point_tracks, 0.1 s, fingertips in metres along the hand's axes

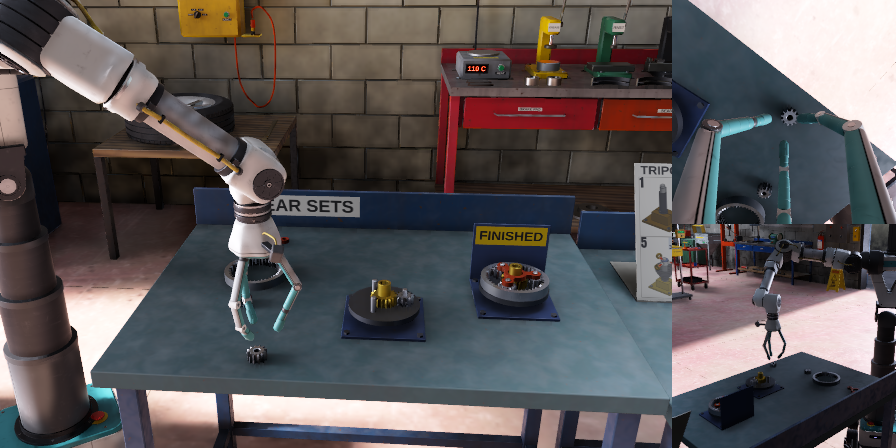R -131 176 1117, 1 92 39, -100 2 -2, 45, tips 0 -28 200, 25 15 199, -25 14 199. Base. Camera 660, -1 -92 -39
0: (255.4, 262.3, 1.071)
1: (278.2, 324.1, 1.118)
2: (240.8, 325.0, 1.117)
3 thumb: (0.000, -0.028, 0.200)
4 index: (0.025, 0.015, 0.199)
5 middle: (-0.025, 0.014, 0.199)
base: (0.000, 0.000, 0.000)

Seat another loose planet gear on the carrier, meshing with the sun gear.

0: (249.3, 270.7, 1.070)
1: (272.4, 332.1, 1.118)
2: (234.7, 333.1, 1.116)
3 thumb: (0.000, -0.029, 0.200)
4 index: (0.026, 0.015, 0.199)
